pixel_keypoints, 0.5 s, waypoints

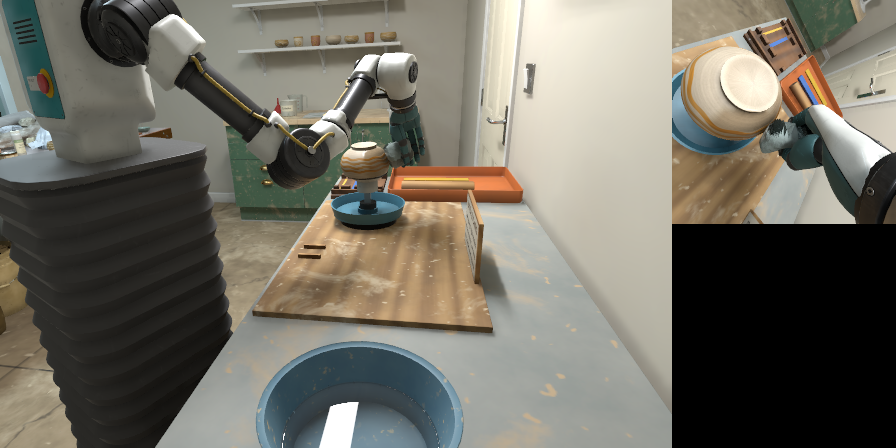R 174 -155 1044, 26 95 15, 2 -16 99, 0, tips 15 47 121, 22 59 125, 4 56 125, -13 51 122, -28 54 109. Base. Camera 412, -5 -93 -36

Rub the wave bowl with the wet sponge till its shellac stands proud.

R553328515568397519566398518t504518491i498484494m501492496 B500500500
